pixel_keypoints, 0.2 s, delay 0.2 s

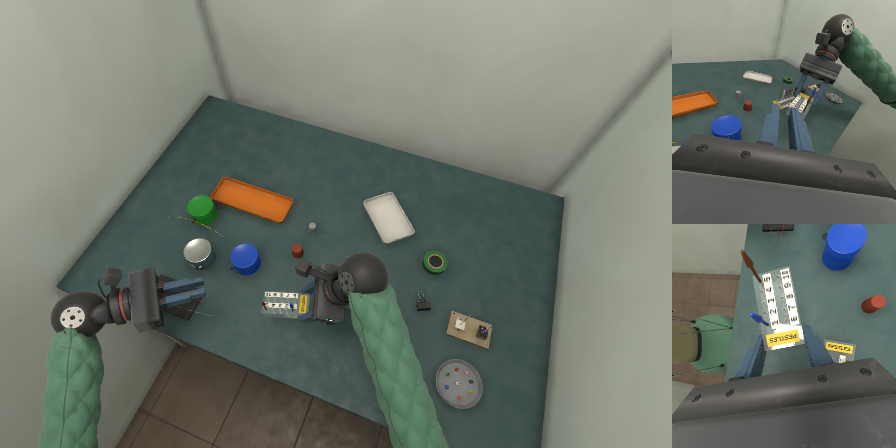R -68 177 826, -56 40 73, 5 -86 51, 49. L -278 129 766, 93 -19 32, 33 81 -49, 14. Camera 923, 1 -50 -86

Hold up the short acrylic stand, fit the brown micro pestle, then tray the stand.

R492590505460624516468586508 L327621543389616540387593539
